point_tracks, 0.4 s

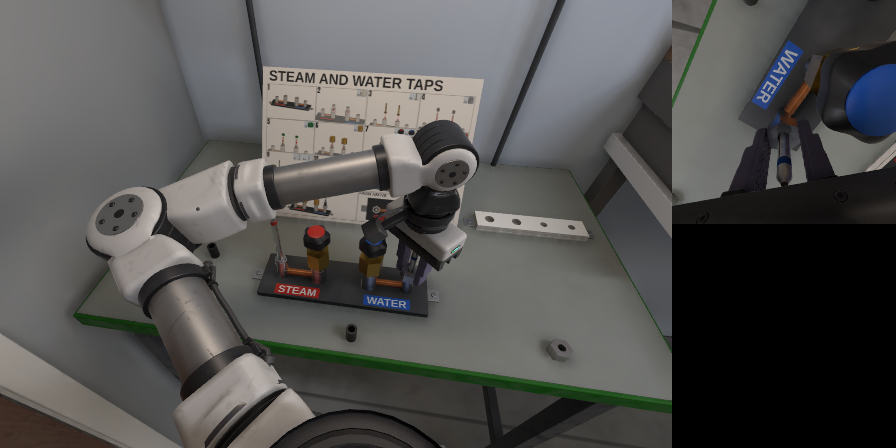R 125 76 547, 0 69 72, -61 -57 55, 28. Base. Head 8 46. Camera 515, 0 -70 -72
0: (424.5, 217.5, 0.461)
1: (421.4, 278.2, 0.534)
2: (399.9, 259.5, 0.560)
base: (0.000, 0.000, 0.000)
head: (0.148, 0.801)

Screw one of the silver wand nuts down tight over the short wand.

0: (424.1, 217.5, 0.461)
1: (425.7, 280.4, 0.531)
2: (395.4, 257.6, 0.563)
